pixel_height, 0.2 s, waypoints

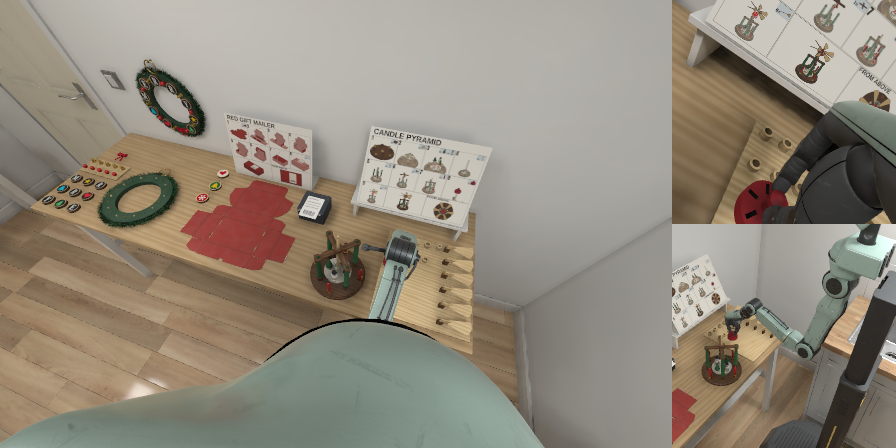R 205 818 467, 1 100 1, 43 -1 90, 4, tips 19 37 148, 22 69 150, 8 52 77, -13 49 69. Base. Camera 936, 0 80 60, 100 0 0

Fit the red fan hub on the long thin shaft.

R387249160500494500496t502513497i501489496m500501499r500501498
